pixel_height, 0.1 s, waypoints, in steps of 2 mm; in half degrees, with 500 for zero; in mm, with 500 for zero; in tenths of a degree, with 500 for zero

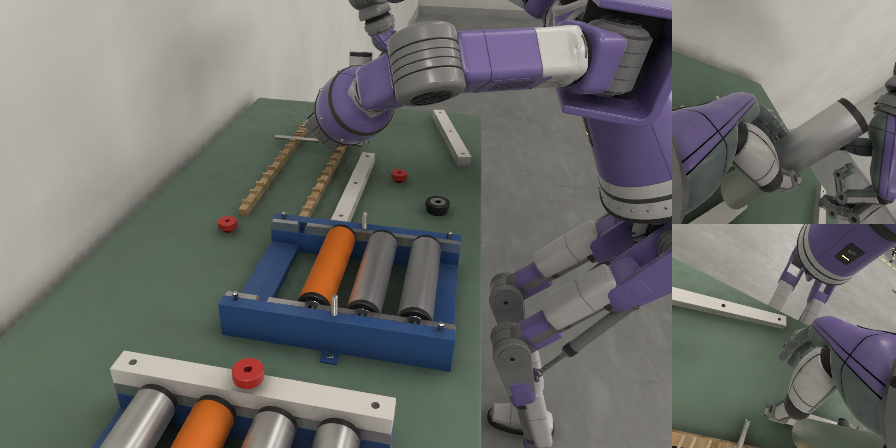R 125 393 1246, -22 97 12, 89 25 -38, 58, tips 15 10 124, 24 83 126, 6 83 125, -10 40 66. L 48 388 1176, 68 15 72, 73 -8 -68, 42, tips 15 -18 125, 20 -75 125, 4 -75 126, -12 -74 121. Base. Camera 1345, 0 51 86, 100 -1 0

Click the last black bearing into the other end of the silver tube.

R401116460500507501501t500500500i500500500m500500500r500501499 L347102484499499499486t500477495i500512498m501507498r500503500 B500500500
